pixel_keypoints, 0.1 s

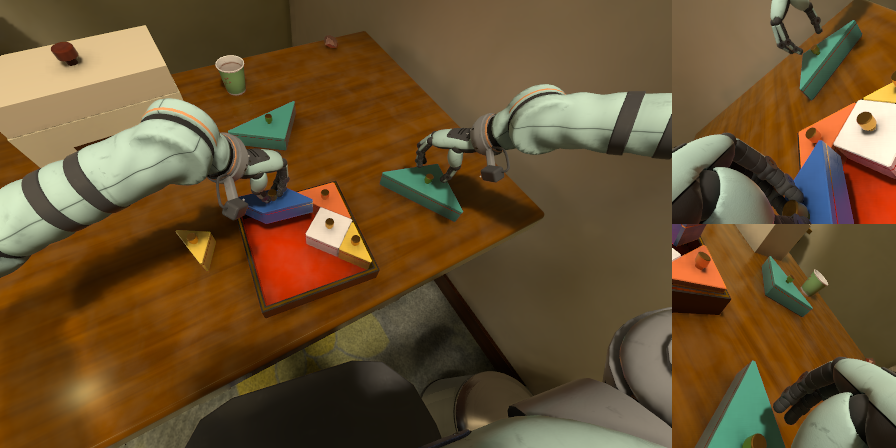R 191 -108 588, -6 50 87, -72 -62 31, 41, tips 13 12 105, 17 66 106, 3 66 105. L -108 -53 513, -5 51 86, -65 64 -41, 9, tips 12 -27 105, 18 -49 106, 4 -49 106. Base. Head -16 49. Camera 524, 6 -50 -86

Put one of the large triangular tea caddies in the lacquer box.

R619347508606430508584407505t500503500i500497500m500498500 L426377499433459503442449496t501491497i499506498m500504498 B500500500 E501499
